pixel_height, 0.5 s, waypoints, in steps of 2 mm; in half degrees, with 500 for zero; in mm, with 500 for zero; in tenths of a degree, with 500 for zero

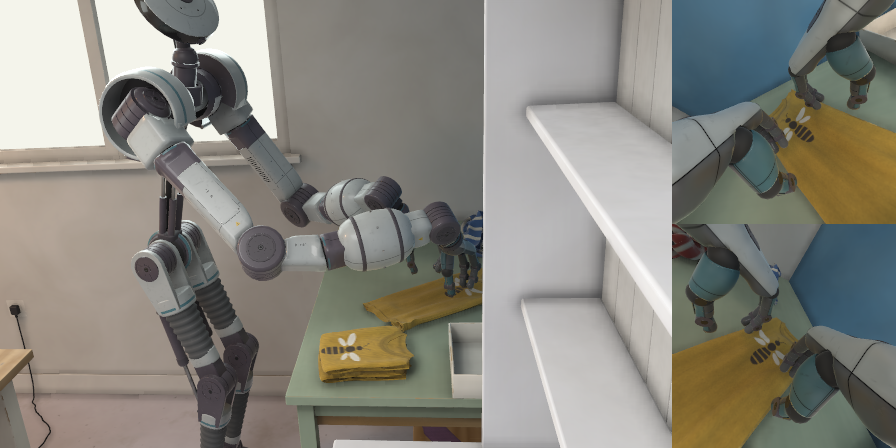R 276 832 1686, 0 100 -1, 66 1 75, 48, tips 21 24 153, 29 92 155, 6 92 154. L 203 829 1814, -2 100 0, -99 -2 -13, 48, tips 21 -24 153, 30 -93 154, 6 -92 154. Base. Camera 1685, -2 35 94, 100 7 0

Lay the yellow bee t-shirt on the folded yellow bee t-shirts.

R455297406500505500500t500500500i500500500m500500500 L427280406500495499499t500500500i500500500m500500500 B500500500
